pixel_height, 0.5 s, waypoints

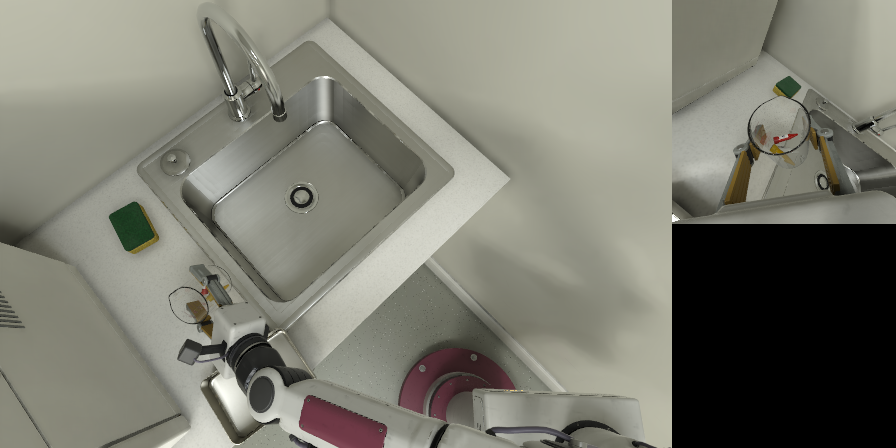R -246 728 99, -64 52 57, 21 -60 77, 66. Camera 834, 1 95 30, 100 -1 0

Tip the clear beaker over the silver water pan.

R229318113538473483494
